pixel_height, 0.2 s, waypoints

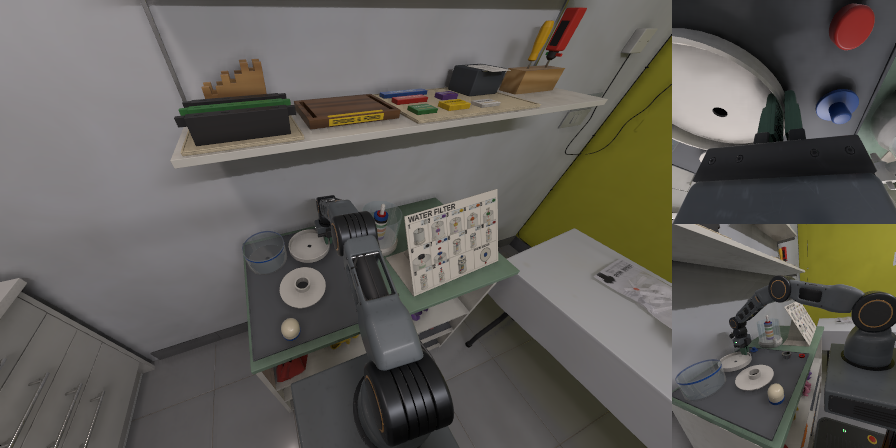R -36 713 673, 0 100 0, 95 0 32, 7. Base. Camera 744, 0 68 73, 100 0 0

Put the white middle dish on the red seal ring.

R329222121500515500493 B500500501
